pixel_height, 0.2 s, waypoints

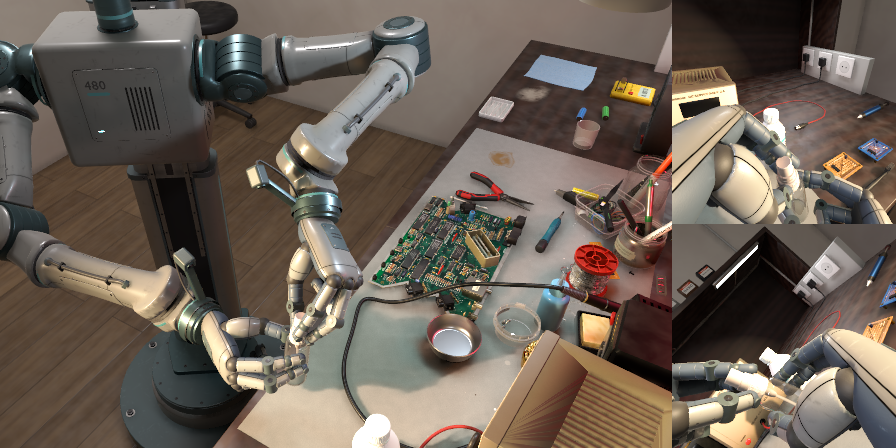R -49 587 445, 100 -4 -1, -1 0 -100, 22, tips 11 31 121, 24 68 122, 6 69 124, -8 29 65, -17 31 56. L -45 549 451, -40 76 -51, -69 11 71, 11, tips 5 -35 119, 24 -59 122, 6 -64 124, -8 -29 64, -17 -31 56. Camera 694, 0 65 76, 100 0 0

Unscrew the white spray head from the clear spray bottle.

R295348109500518499486t511532484i497481494m500478490r500500498l500500501 L296327143500480501489t518468483i497517494m499525486r500500499l501501502
